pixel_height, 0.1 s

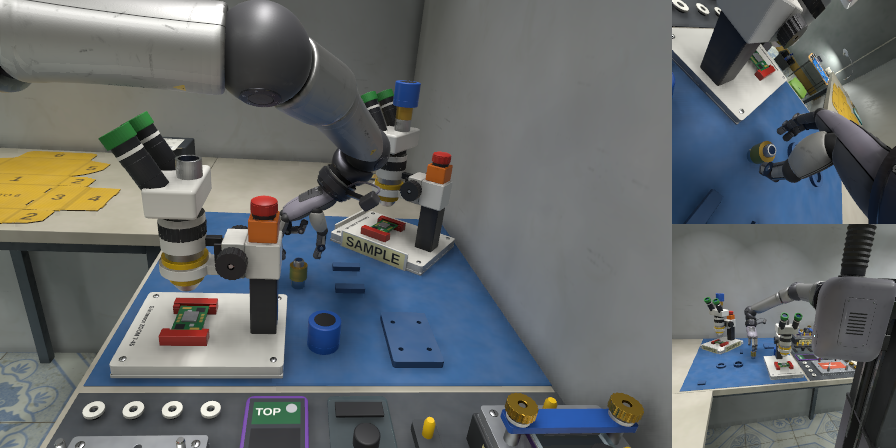R -36 347 638, 0 100 0, -100 0 -7, 44, tips 12 11 105, 20 68 106, 5 68 106, -8 34 55. Base. Camera 413, 3 42 91, 100 -7 0

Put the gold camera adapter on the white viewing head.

R299264043501500500490t500508500i500492500m500491500r500500500
